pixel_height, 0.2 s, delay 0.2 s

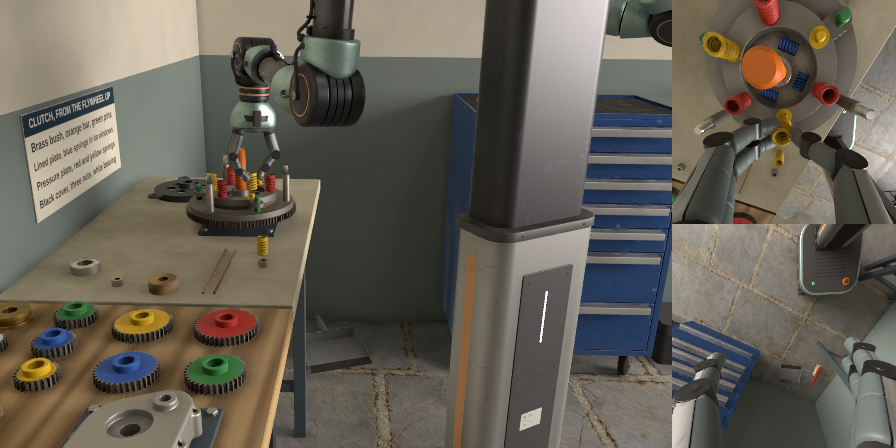R 406 228 1469, 0 100 0, -88 0 -47, 126, tips 0 -75 146, 12 74 147, -12 74 147. L -168 324 1264, -5 100 -2, 95 5 31, 11, tips 0 14 144, 12 -13 145, -12 -15 146. Base. Camera 455, 0 32 95, 100 -1 0

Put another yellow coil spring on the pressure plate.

R510111227500500500500t500500500i500500500m500500500 L252178116501500501489t500486494i500510496m500512496 B500500500
